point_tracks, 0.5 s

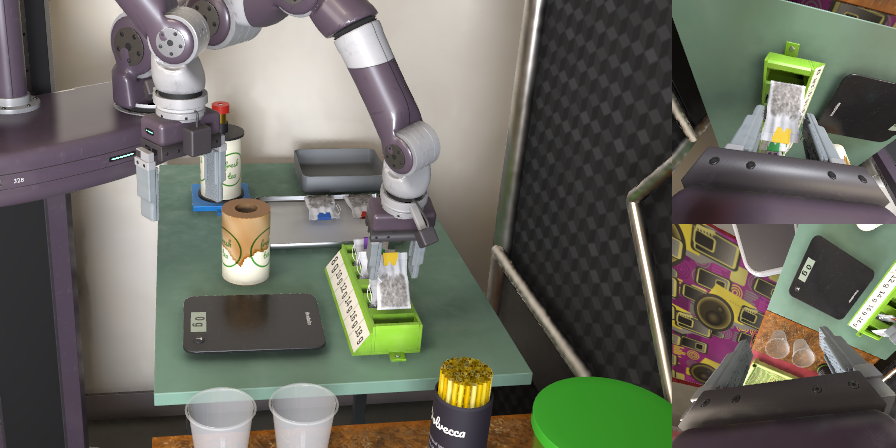R -207 -32 1257, -5 91 42, 72 -26 64, 94. L 88 68 1439, -7 78 62, -99 3 -16, 54. Base. Camera 793, 5 -91 -42
0: (179.9, 114.2, 1.206)
1: (146.0, 209.6, 1.220)
2: (215.8, 189.0, 1.293)
10: (401.2, 205.5, 1.365)
11: (368.5, 267.8, 1.433)
12: (415.4, 265.8, 1.445)
base: (0.000, 0.000, 0.000)

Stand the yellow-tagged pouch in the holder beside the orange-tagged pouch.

0: (180.0, 114.2, 1.206)
1: (146.1, 209.6, 1.220)
2: (215.8, 189.0, 1.293)
10: (402.0, 217.4, 1.369)
11: (369.7, 279.0, 1.438)
12: (415.5, 277.0, 1.450)
base: (0.000, 0.000, -0.001)
